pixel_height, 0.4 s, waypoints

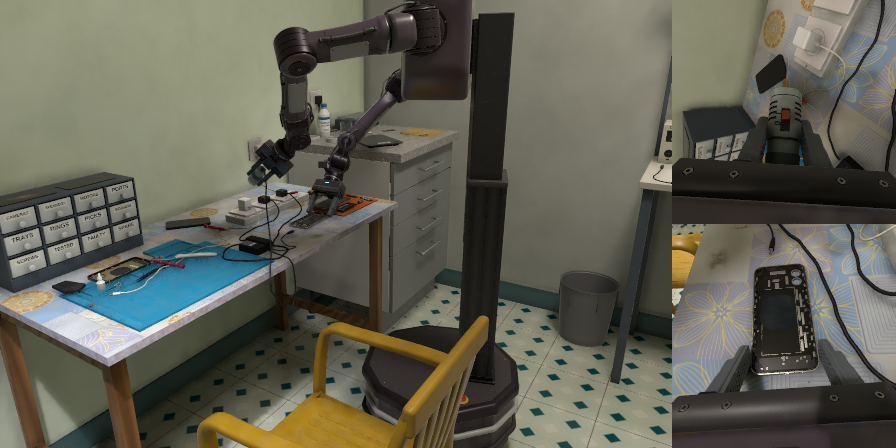R -71 586 1812, -36 70 -61, -86 0 51, 76. L -263 413 1646, -70 66 29, 65 75 -13, 34. Base. Camera 603, -1 33 94, 100 2 0

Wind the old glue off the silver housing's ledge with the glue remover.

R319211017500500500493 L255176190500500500466 B500500500
